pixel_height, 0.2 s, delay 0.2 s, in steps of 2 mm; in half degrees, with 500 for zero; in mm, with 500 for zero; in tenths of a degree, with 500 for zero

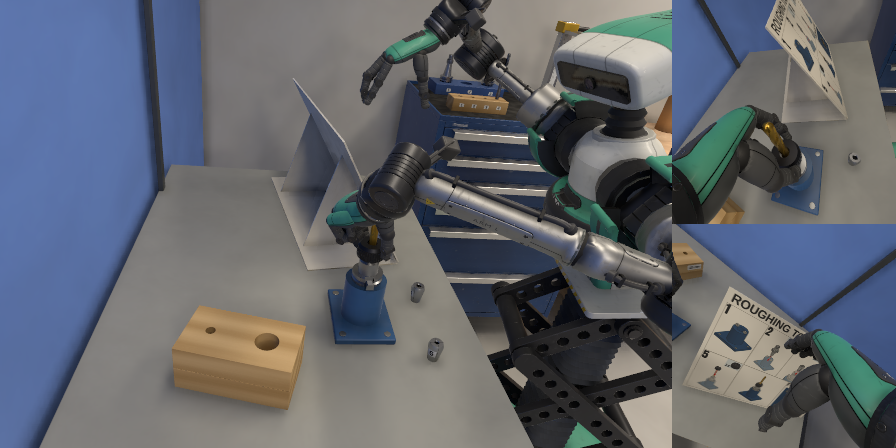R 147 242 930, -1 100 0, -99 -1 -12, 96, tips 15 -12 123, 21 106 124, 4 106 125, -13 107 122, -28 104 102. L 101 393 630, 30 93 22, 63 -2 -78, 36, tips 17 -20 124, 24 -70 125, 6 -72 125, -10 -41 57, -22 -41 52. Base. Camera 1392, 6 50 87, 99 -11 0

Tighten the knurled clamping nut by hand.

R395100575500500500500 L371244500502588498485t497481496i499507499m500512497r500499499l500499499
